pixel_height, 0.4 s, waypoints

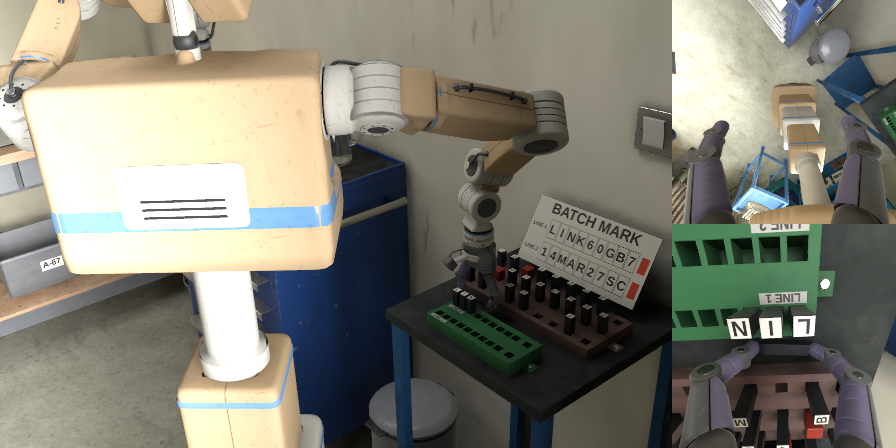R 233 841 1305, 0 100 1, -50 -1 87, 57, tips 0 -37 146, 0 36 147. L -307 470 1490, 0 100 0, 100 0 -9, 126, tips 0 75 146, 0 -74 147. Base. Camera 859, -3 44 90, 100 8 0

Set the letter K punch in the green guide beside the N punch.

R460294018500469500498t500501500i500499500 L207124388500500500500 B500500500
